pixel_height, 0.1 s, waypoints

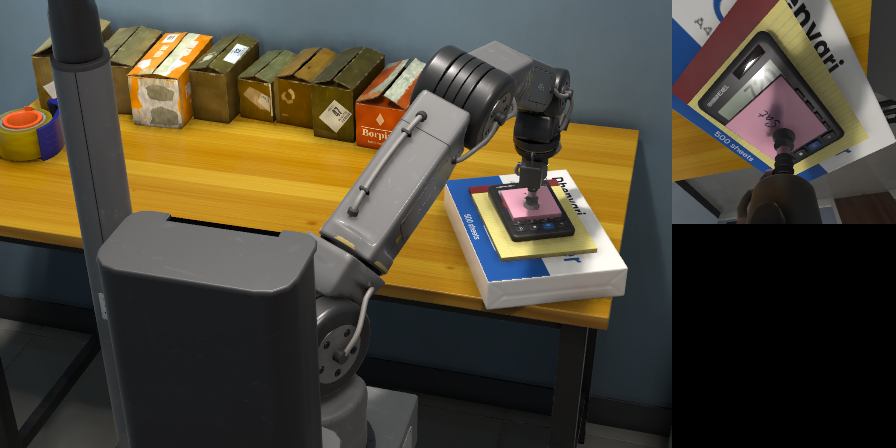R 278 914 1482, 0 100 0, 95 0 -32, 40. Base. Camera 1001, -1 54 84, 100 3 0

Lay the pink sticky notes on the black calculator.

R531191113500498500500 B500499500
